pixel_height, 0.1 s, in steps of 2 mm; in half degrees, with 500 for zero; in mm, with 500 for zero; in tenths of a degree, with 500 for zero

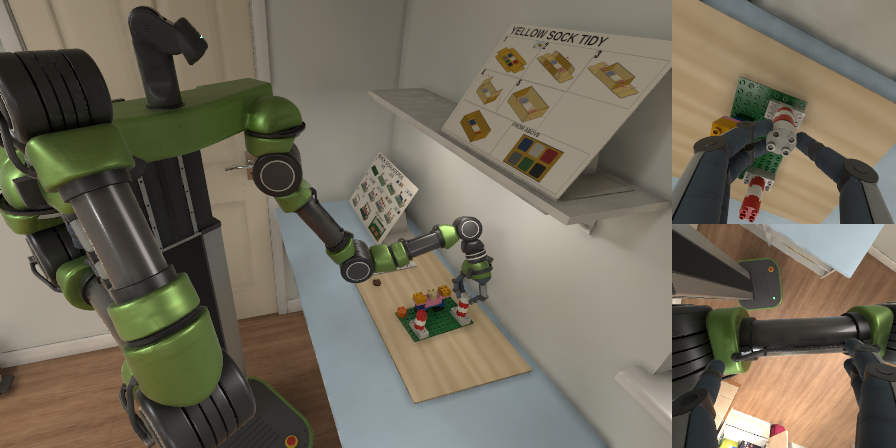R -305 305 380, 0 100 0, 76 0 -65, 126, tips 0 -75 146, 12 74 147, -12 74 147. L 433 806 851, -3 100 3, 59 5 -81, 22, tips 0 19 144, 12 -20 146, -12 -20 146. Base. Camera 1699, 1 54 84, 100 -2 0

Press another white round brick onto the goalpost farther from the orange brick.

R100260697 L465299441500500500485t500476489i500521492m500522491 B500500500
